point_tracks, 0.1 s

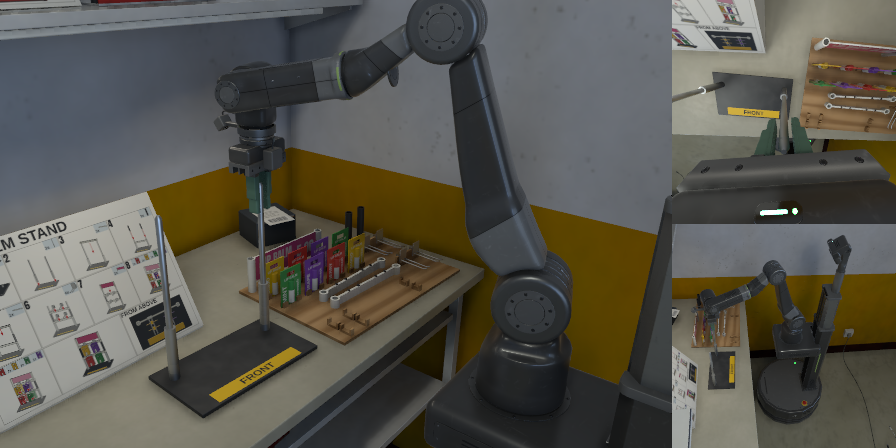R -143 -37 1191, -1 92 38, 52 -32 79, 20. Base. Camera 708, 1 -92 -38
0: (256.3, 141.3, 1.145)
1: (252.2, 206.5, 1.175)
2: (265.4, 200.1, 1.207)
base: (0.000, 0.000, 0.000)

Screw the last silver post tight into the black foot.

0: (256.6, 141.2, 1.145)
1: (255.4, 204.9, 1.182)
2: (262.1, 201.7, 1.198)
